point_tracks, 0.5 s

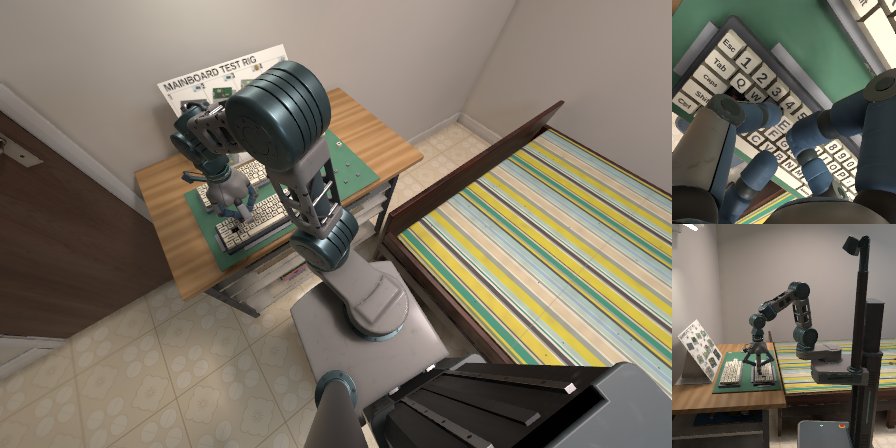R -279 -40 703, 1 50 87, 79 -53 30, 14, tips 0 -16 157, 21 0 125, 0 16 158, -21 0 125. Base. Head -26 60. Camera 656, 0 -50 -87
0: (225.4, 184.1, 0.598)
1: (236.8, 212.6, 0.698)
2: (247.0, 206.8, 0.708)
3: (0.000, -0.016, 0.157)
4: (0.021, 0.000, 0.125)
5: (0.000, 0.016, 0.158)
6: (-0.021, 0.000, 0.125)
base: (0.000, 0.000, 0.000)
head: (-0.448, 1.049)

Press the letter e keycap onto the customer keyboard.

0: (222.2, 190.4, 0.599)
1: (233.8, 217.9, 0.698)
2: (244.1, 212.6, 0.707)
